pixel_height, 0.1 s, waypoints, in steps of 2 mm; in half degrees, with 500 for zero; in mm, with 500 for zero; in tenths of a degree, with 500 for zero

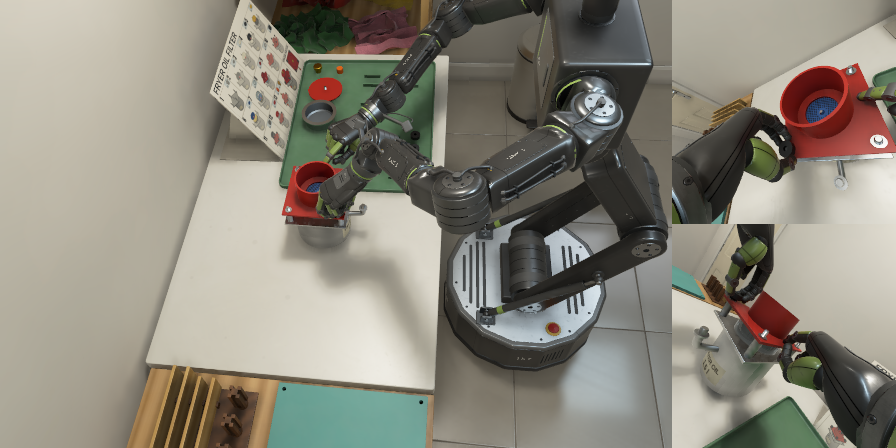R -115 1212 1028, -46 81 -36, -65 -58 -49, 0, tips 33 78 94, 28 109 122, 6 40 64, -10 38 58, -22 38 55. L -101 1164 852, 1 100 -1, 97 0 25, 23, tips 17 -30 123, 24 -68 125, 5 -68 124, -10 -40 61, -22 -40 55. Base. Camera 2087, -8 82 57, 100 9 0

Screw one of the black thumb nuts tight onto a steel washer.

R335165435501500498500t501500500i500491503m500499500r500500501l500500500 L338207461500425501499t500499500i500500500m500500500r500500500l501500500 B500500500
